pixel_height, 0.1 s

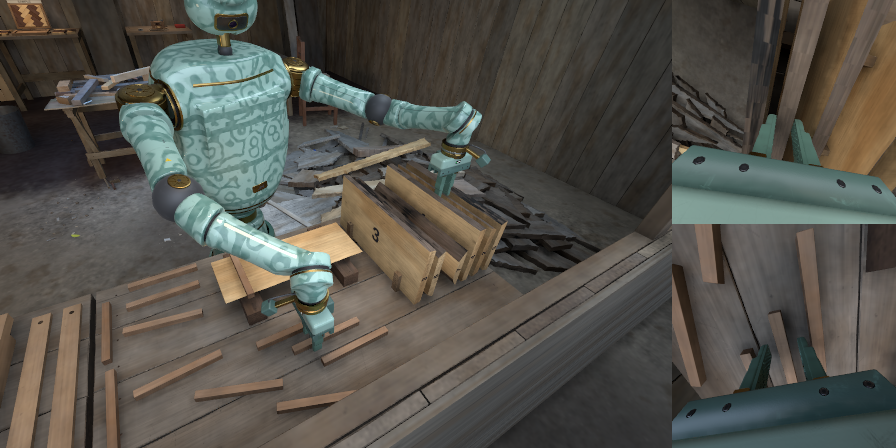R -31 645 415, 0 100 0, -49 0 87, 38. L 325 489 795, 0 100 -1, -87 0 -49, 23. Base. Camera 671, 2 61 79, 100 -3 0

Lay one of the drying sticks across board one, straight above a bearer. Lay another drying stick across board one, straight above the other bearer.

R311338016500500500500 L440194171 B500500500
